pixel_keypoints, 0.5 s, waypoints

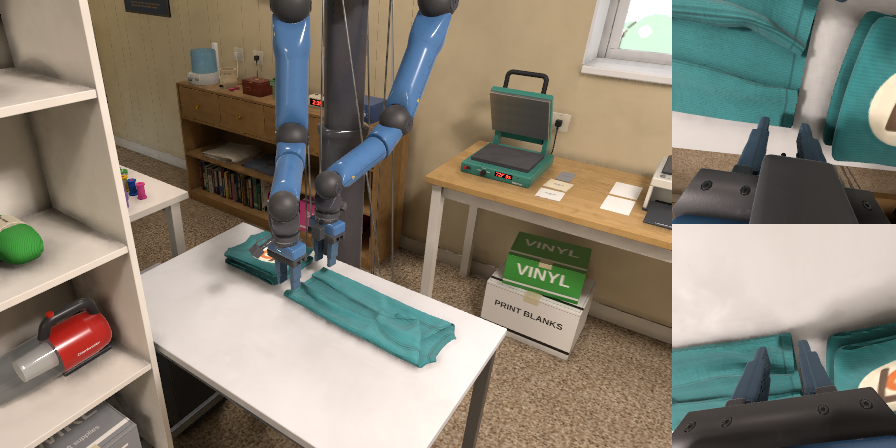R -124 149 1351, 1 86 50, -77 -31 55, 36. L -31 98 1452, -5 90 43, -77 -31 55, 36. Base. Camera 823, 2 -88 -47

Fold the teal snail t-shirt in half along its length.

R451545509 L491511508 B500500500
